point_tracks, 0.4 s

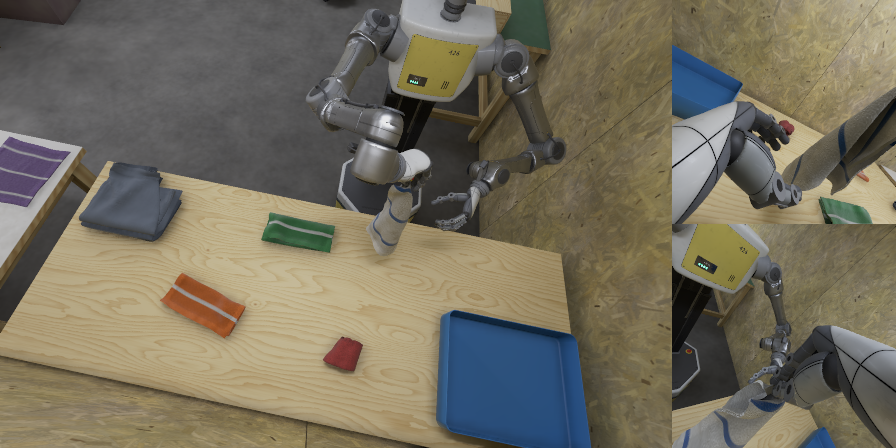R 190 -112 816, 18 39 90, 82 -56 8, 0, tips 17 44 135, 26 55 136, 6 56 135, -11 51 131. L 338 -39 1045, -95 17 25, -5 -91 42, 59, tips 12 -13 134, 25 -89 135, 7 -88 135, -12 -89 131. Base. Camera 1150, 8 -42 -90
0: (409.7, 152.4, 0.708)
1: (405.1, 182.0, 0.815)
2: (411.3, 177.8, 0.817)
3: (0.017, 0.044, 0.135)
4: (0.026, 0.055, 0.136)
5: (0.006, 0.056, 0.135)
6: (-0.011, 0.051, 0.131)
10: (475.0, 204.5, 1.015)
11: (434.4, 200.8, 1.061)
12: (438.8, 222.0, 1.029)
13: (0.012, -0.013, 0.134)
14: (0.025, -0.089, 0.135)
15: (0.007, -0.088, 0.135)
16: (-0.012, -0.089, 0.131)
base: (0.000, 0.000, 0.000)

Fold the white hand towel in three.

0: (409.7, 152.3, 0.708)
1: (405.2, 181.9, 0.815)
2: (411.4, 177.7, 0.817)
3: (0.024, 0.088, 0.107)
4: (0.017, 0.027, 0.121)
5: (0.005, 0.043, 0.128)
6: (-0.011, 0.052, 0.132)
10: (475.0, 204.5, 1.015)
11: (434.4, 200.8, 1.062)
12: (438.9, 222.0, 1.029)
